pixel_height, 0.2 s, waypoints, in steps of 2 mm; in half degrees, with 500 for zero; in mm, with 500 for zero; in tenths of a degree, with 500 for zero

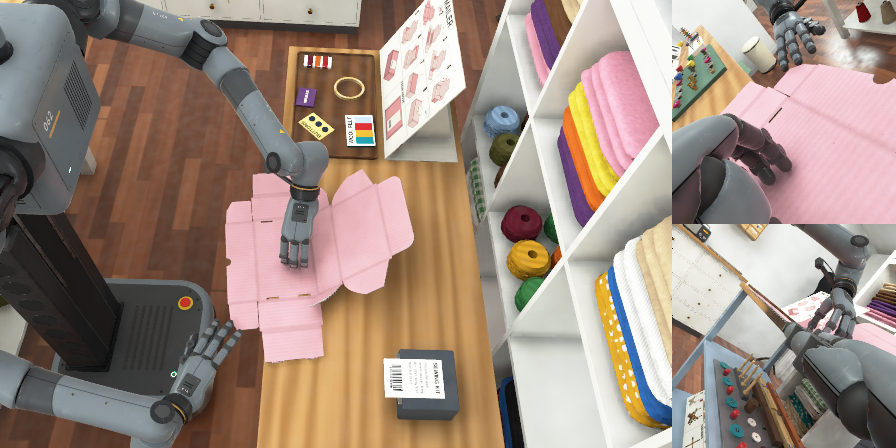R -213 1236 438, 23 86 46, 37 -52 77, 28, tips 58 103 74, 33 143 96, 6 153 101, -22 144 97. L -39 1152 696, 2 100 -1, 15 0 99, 62, tips 17 -8 123, 27 -87 125, 6 -86 125, -16 -87 121. Base. Camera 1991, 4 83 55, 100 -5 0

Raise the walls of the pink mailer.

R211375373503486499501i500500500m500500500r500500500 L292246415503500500498t500499500i499505500m500497501r500500500 B500500500
